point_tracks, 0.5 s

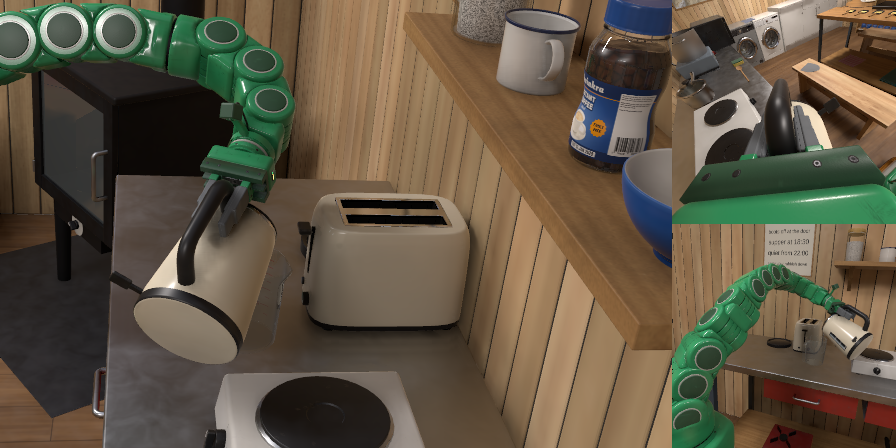R -170 -3 1436, -32 71 -63, -95 -22 24, 28. Camera 968, 10 -88 -46
0: (243.9, 161.9, 1.511)
1: (227.3, 224.4, 1.430)
2: (195.1, 216.7, 1.442)

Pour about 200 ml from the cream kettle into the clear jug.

0: (247.9, 160.5, 1.527)
1: (221.8, 214.0, 1.441)
2: (208.5, 210.9, 1.446)
